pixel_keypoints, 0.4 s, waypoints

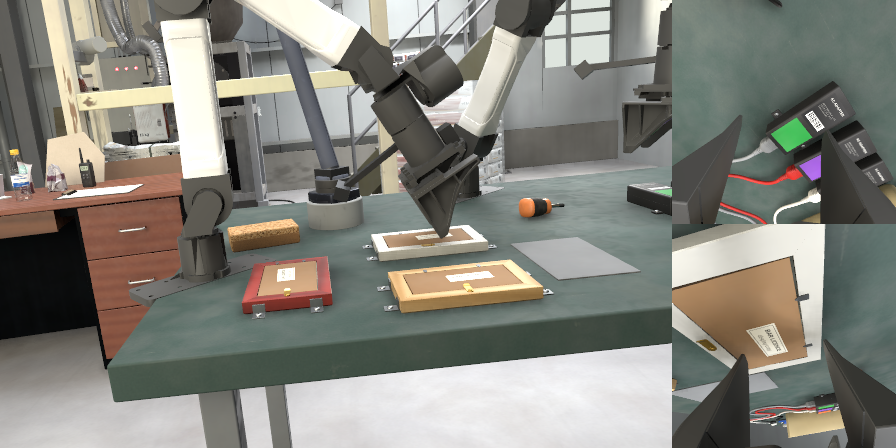R 145 -1 844, 57 79 24, -4 -26 96, 71. L 474 -128 909, 3 97 25, 70 -20 68, 75. Camera 232, -9 -97 -22

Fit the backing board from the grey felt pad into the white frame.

R558371478597490496588477461 L806260500
